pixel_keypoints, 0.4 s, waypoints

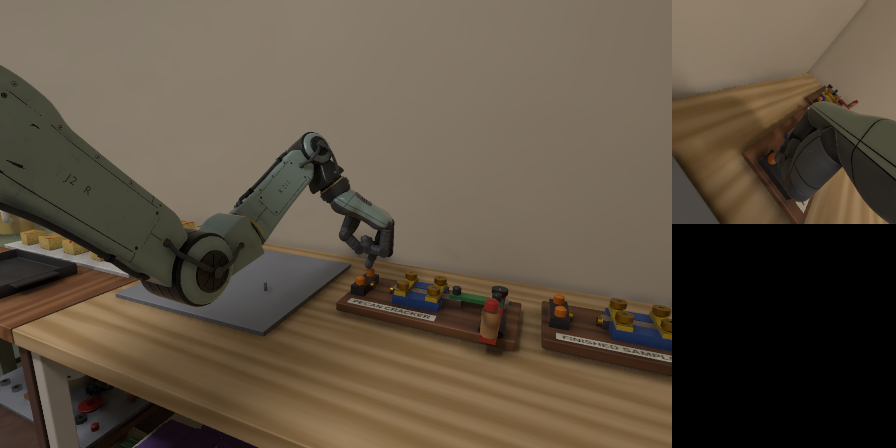R 72 82 861, 1 97 26, 99 2 -11, 0, tips 27 53 96, 24 55 148, 8 52 90, -14 48 80. Base. Camera 362, 0 -97 -24

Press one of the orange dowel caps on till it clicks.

R533474502527556499536557499t500500500i499506501m500500500r500500500 B500500500
